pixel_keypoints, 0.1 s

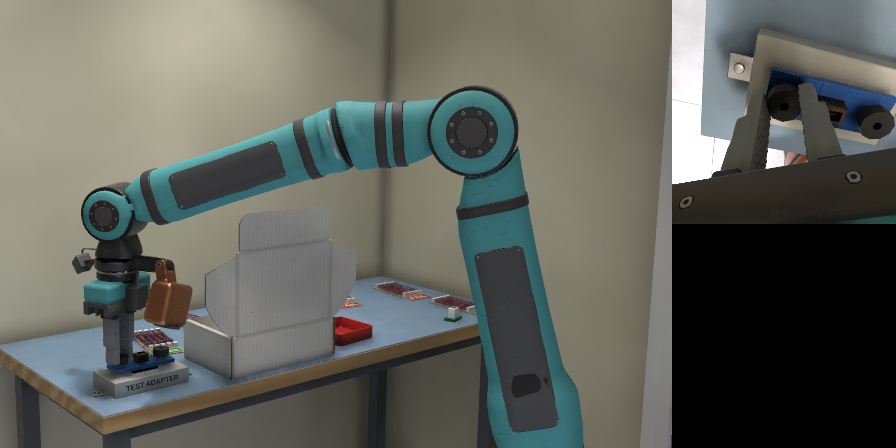R -338 202 1415, -2 99 17, 38 -15 91, 23. Camera 498, 2 -99 -17

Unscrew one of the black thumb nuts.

R283577499274697494296681504
